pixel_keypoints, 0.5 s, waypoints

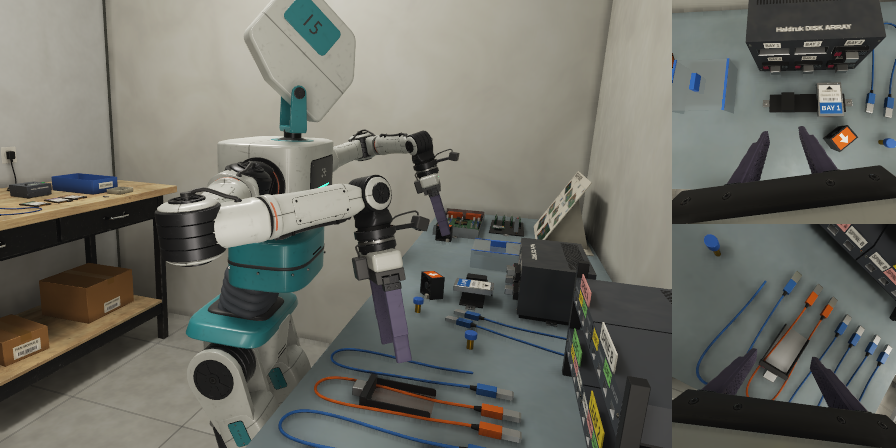R 100 205 862, 18 98 6, 13 4 -99, 98. L 316 14 1471, 32 94 14, -20 20 -96, 54. Base. Camera 478, 4 -98 -22

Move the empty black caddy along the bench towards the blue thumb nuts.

R549621477568699485554747492 B500500500
